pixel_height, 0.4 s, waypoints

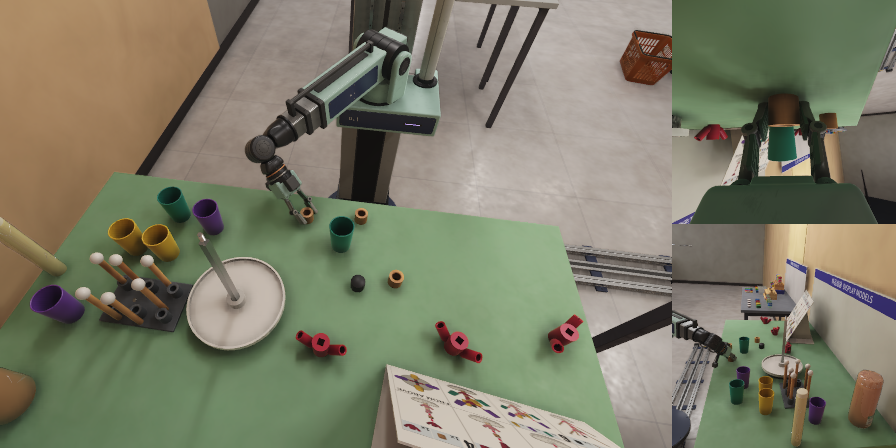R -71 794 591, 55 72 -43, 62 0 79, 37. Base. Camera 815, 2 82 58, 100 -2 0

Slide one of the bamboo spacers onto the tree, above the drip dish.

R295199133500502501490 B500500500
